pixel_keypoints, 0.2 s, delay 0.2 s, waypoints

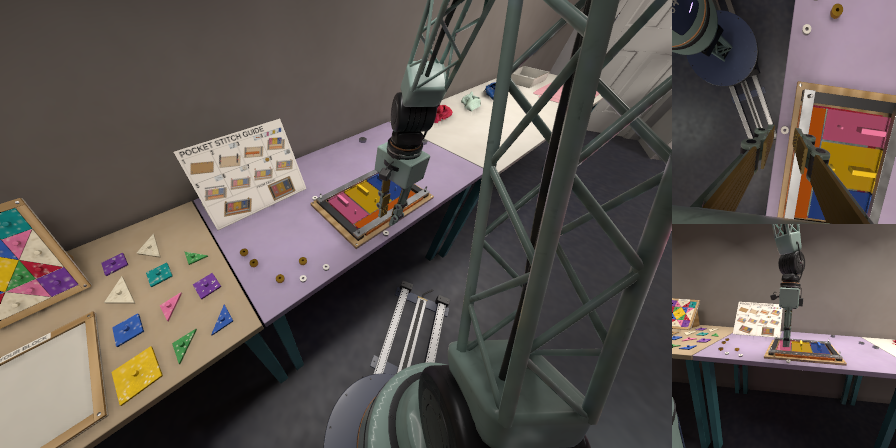R 177 -32 820, 0 67 74, -62 -59 53, 38. Base. Head -13 48. Camera 705, 0 -67 -74

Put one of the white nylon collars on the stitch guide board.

R547450481548499482535485483 B500500500 E502500
